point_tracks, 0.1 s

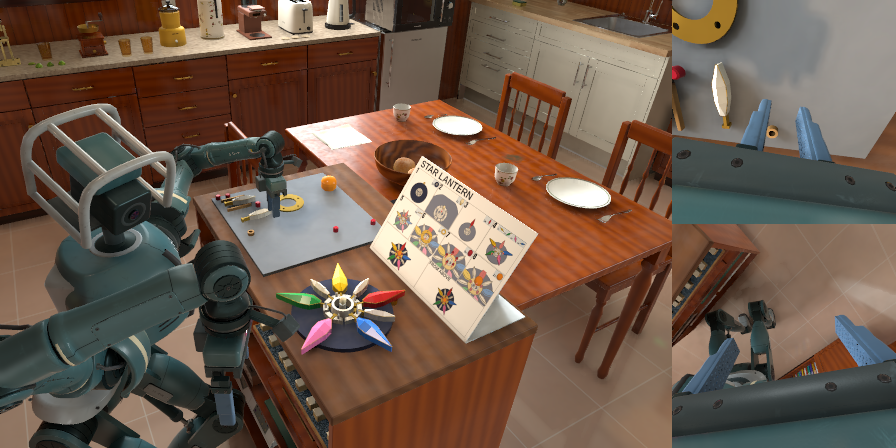R -149 233 788, -3 83 55, -1 55 -83, 110. L -182 -41 1565, -2 83 55, 43 51 -75, 30. Base. Camera 911, 2 -83 -55
0: (227.0, 321.4, 0.722)
1: (241.0, 348.3, 0.842)
2: (225.8, 419.1, 0.734)
10: (270.9, 172.4, 1.498)
11: (275.7, 213.0, 1.546)
12: (269.9, 204.7, 1.583)
base: (0.000, 0.000, 0.000)

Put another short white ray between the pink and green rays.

0: (226.8, 321.3, 0.722)
1: (240.9, 348.2, 0.842)
2: (225.7, 418.9, 0.734)
10: (262.5, 167.2, 1.532)
11: (268.0, 207.0, 1.580)
12: (261.4, 199.2, 1.616)
